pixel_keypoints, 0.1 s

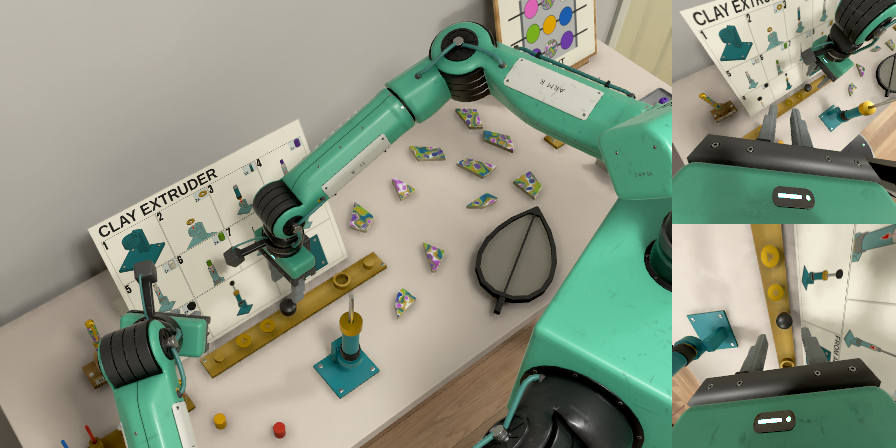R -87 109 1421, 0 63 77, -64 -59 49, 50. L -221 138 1161, 9 -9 99, 99 8 -8, 20. Base. Camera 2044, 0 -63 -78

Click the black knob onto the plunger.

R447538512463617511439580511 L324667500362640500336637500 B500500500
